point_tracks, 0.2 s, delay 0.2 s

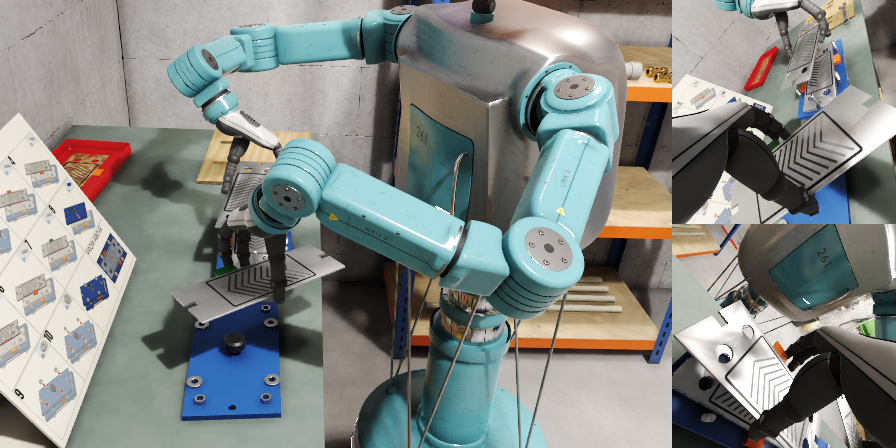R -137 -62 1167, -5 97 26, 100 5 -1, 85, tips 15 -7 124, 21 99 125, 4 87 125. L -111 70 919, -7 87 49, 66 41 -63, 83, tips 15 6 124, 24 -84 125, 6 -100 125. Base. Camera 635, 5 -87 -49
0: (257.4, 118.0, 1.136)
1: (226.1, 185.8, 1.167)
2: (286.1, 189.0, 1.167)
3: (0.015, -0.007, 0.124)
4: (0.021, 0.099, 0.125)
5: (0.004, 0.087, 0.125)
10: (254.9, 196.6, 0.860)
11: (277.1, 292.1, 0.886)
12: (233.2, 257.5, 0.952)
13: (0.015, 0.006, 0.124)
14: (0.024, -0.084, 0.125)
15: (0.006, -0.100, 0.125)
base: (0.000, 0.000, 0.000)

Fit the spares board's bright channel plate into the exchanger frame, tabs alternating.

0: (256.7, 125.9, 1.125)
1: (231.8, 196.4, 1.149)
2: (284.0, 195.5, 1.160)
3: (0.016, 0.013, 0.127)
4: (0.020, 0.080, 0.127)
10: (255.0, 196.3, 0.860)
11: (273.8, 289.1, 0.891)
12: (236.2, 259.5, 0.947)
13: (0.016, -0.009, 0.126)
14: (0.023, -0.077, 0.125)
15: (0.006, -0.091, 0.126)
